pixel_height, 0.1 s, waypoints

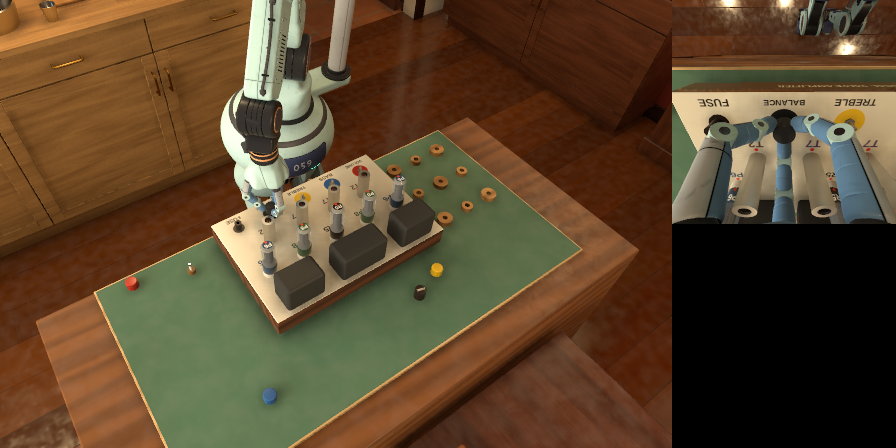R -127 906 809, 2 100 -3, 100 -1 7, 19, tips 0 -18 145, 15 9 145, -15 9 145. Base. Camera 999, 2 77 64, 100 -3 0

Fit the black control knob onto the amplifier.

R270207085500500500508t500531478i462479464m538479465 B500500500
